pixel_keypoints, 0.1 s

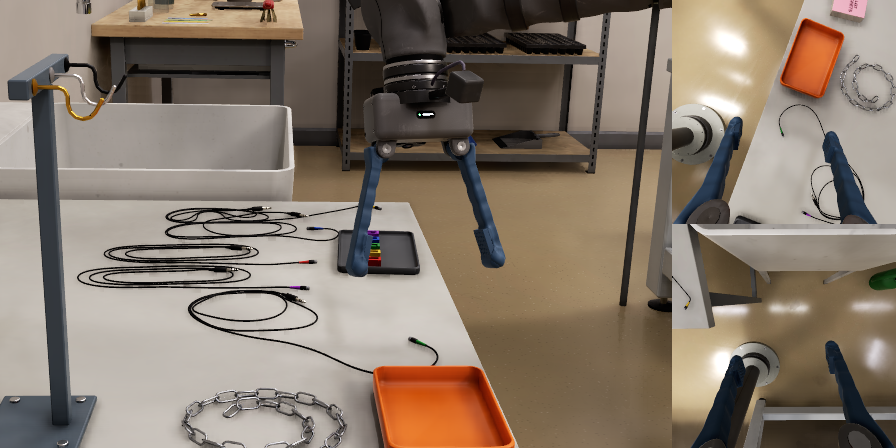R 121 -210 1677, -2 96 29, -21 -29 93, 124. L 88 36 988, 6 100 -1, -97 5 -24, 124. Camera 1231, 2 -96 -29

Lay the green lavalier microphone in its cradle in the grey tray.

R575200500 L581390504539577506638567498
